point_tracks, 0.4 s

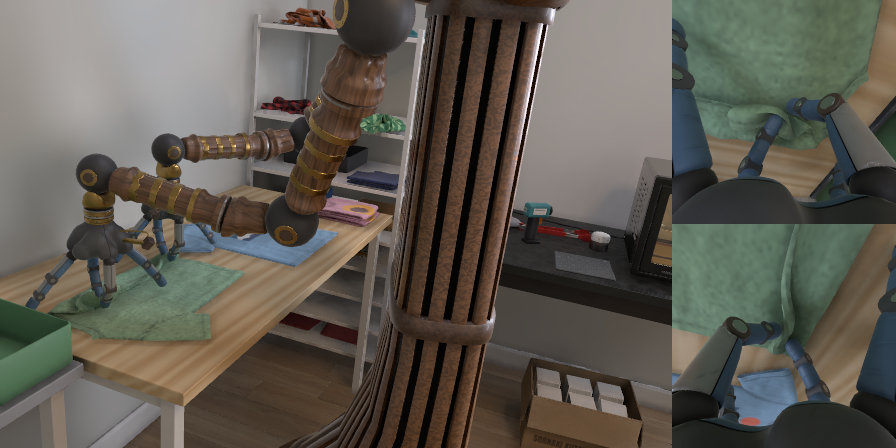R -453 78 1575, -9 94 31, -68 -29 67, 15, tips 0 -18 178, 142 0 161, 0 16 178, -139 0 163. L -518 162 1295, -9 94 31, 61 30 -73, 15, tips 0 18 178, 137 0 165, 0 -16 177, -141 0 162. Base. Camera 1427, 9 -94 -32
0: (167.0, 209.4, 1.537)
1: (170.1, 253.9, 1.563)
2: (163.7, 249.7, 1.586)
3: (0.000, -0.018, 0.178)
4: (0.142, 0.000, 0.161)
5: (0.000, 0.016, 0.178)
6: (-0.139, 0.000, 0.163)
10: (99.1, 245.7, 1.257)
11: (103.5, 299.4, 1.283)
12: (98.5, 293.2, 1.308)
13: (0.000, 0.018, 0.178)
14: (0.137, 0.000, 0.165)
15: (0.000, -0.016, 0.177)
16: (-0.141, 0.000, 0.162)
base: (0.000, 0.000, 0.000)

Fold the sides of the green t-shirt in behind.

0: (168.0, 209.9, 1.534)
1: (172.6, 255.5, 1.554)
2: (163.3, 249.3, 1.589)
3: (0.000, -0.025, 0.179)
4: (0.145, 0.000, 0.158)
5: (0.000, 0.025, 0.179)
6: (-0.146, 0.000, 0.158)
10: (100.0, 246.5, 1.253)
11: (105.5, 301.7, 1.272)
12: (98.3, 292.7, 1.309)
13: (0.000, 0.025, 0.179)
14: (0.146, 0.000, 0.158)
15: (0.000, -0.025, 0.179)
16: (-0.145, 0.000, 0.158)
